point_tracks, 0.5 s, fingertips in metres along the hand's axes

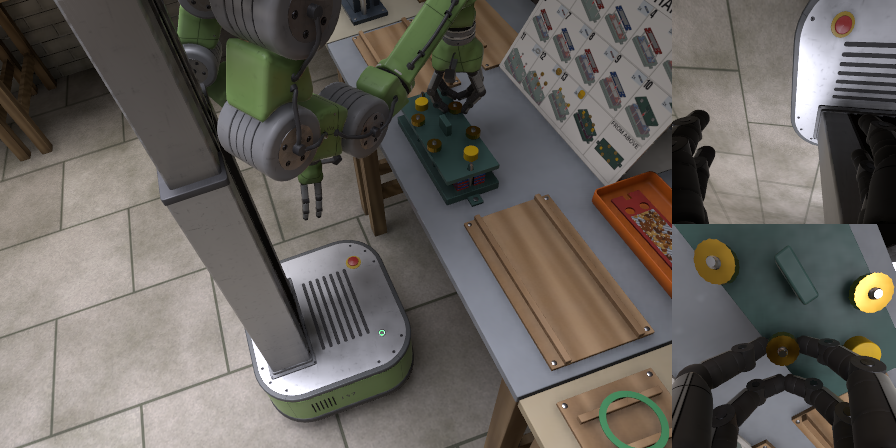R 244 -249 1065, 15 61 78, -95 -13 29, 21, tips 18 -19 145, 18 18 146, -18 5 141, -18 -5 141. L -86 -85 1453, -12 57 81, 30 80 -52, 126, tips 18 74 147, 18 -74 147, -18 -74 147, -18 74 147. Base. Camera 1601, -15 -60 -78
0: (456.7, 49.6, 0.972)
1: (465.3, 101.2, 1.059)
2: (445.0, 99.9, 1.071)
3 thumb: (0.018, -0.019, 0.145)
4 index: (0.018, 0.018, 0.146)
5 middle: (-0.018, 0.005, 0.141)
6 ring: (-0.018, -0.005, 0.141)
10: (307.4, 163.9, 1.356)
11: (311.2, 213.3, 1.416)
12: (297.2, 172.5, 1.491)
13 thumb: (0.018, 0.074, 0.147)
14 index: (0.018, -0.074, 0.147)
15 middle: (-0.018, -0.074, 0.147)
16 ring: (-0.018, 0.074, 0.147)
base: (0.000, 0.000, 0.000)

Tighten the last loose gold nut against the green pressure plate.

0: (460.5, 49.5, 0.969)
1: (464.0, 102.5, 1.056)
2: (453.1, 98.7, 1.069)
3 thumb: (0.018, 0.005, 0.135)
4 index: (0.018, -0.016, 0.128)
5 middle: (-0.018, -0.015, 0.130)
6 ring: (-0.018, 0.016, 0.130)
10: (307.5, 163.9, 1.356)
11: (311.2, 213.3, 1.416)
12: (297.2, 172.5, 1.491)
base: (0.000, 0.000, 0.001)
